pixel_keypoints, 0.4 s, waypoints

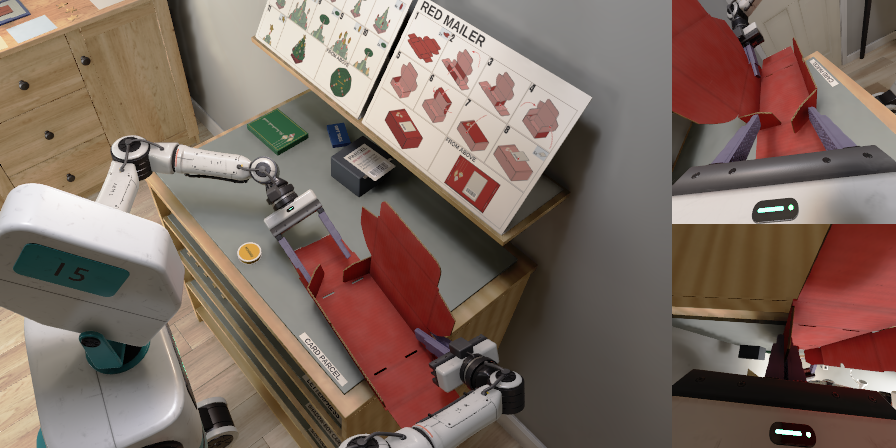R 185 234 1279, -44 -24 87, -86 37 -34, 2. L -19 95 1364, 55 83 -3, -83 55 -7, 90. Base. Camera 1190, -1 -63 -78

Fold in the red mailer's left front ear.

R620698500589660499582665501 L465503475474590475514552475 B500500500
